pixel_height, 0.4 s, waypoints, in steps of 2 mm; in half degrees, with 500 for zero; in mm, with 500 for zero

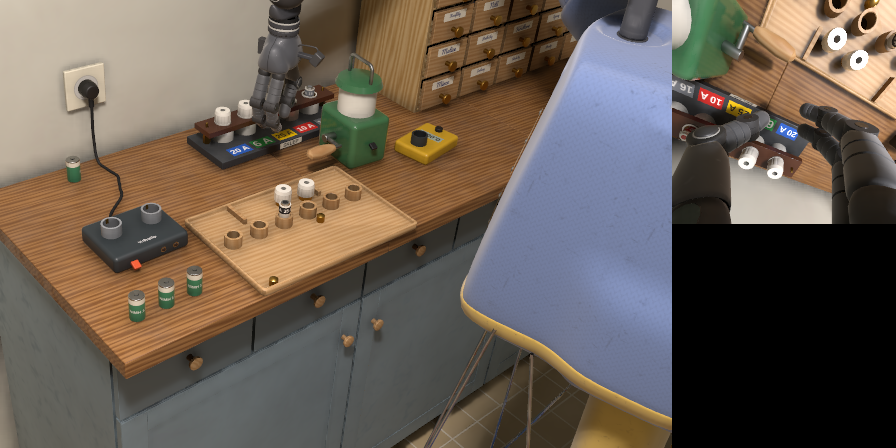R -39 834 1564, -1 100 0, -43 0 -90, 38, tips 0 -31 176, 15 30 178, -15 30 179. Camera 1817, 5 57 82, 100 -9 0

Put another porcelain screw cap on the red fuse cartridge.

R281144482500410499500t500500500i500500500m500500500
